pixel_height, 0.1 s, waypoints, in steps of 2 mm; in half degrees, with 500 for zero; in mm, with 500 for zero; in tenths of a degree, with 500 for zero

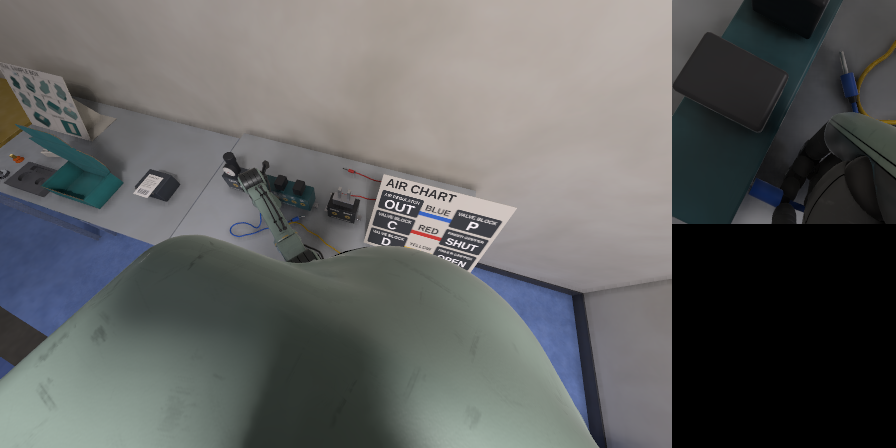R -317 830 505, -60 70 38, 65 71 -28, 0, tips 23 44 128, 26 65 130, 8 52 83, -14 49 74. Base. Camera 1714, 0 90 44, 100 0 0

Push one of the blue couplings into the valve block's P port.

R262200444501500500501t502515492i502485491m500500496r500501497
